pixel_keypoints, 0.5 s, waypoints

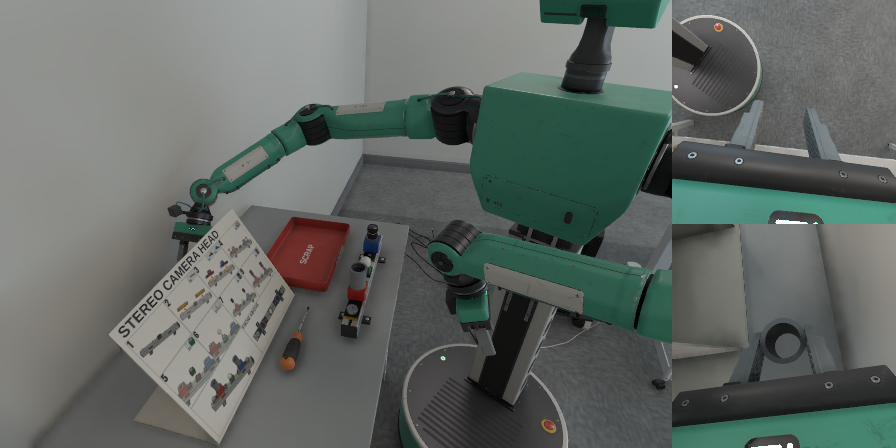R -389 121 1011, -15 98 -11, -97 -12 20, 44. L 281 210 707, 41 83 39, -28 52 -81, 45. Base. Camera 744, -1 -84 -54

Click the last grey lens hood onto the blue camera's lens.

R386444580388507582370503579 L632594500 B499502499
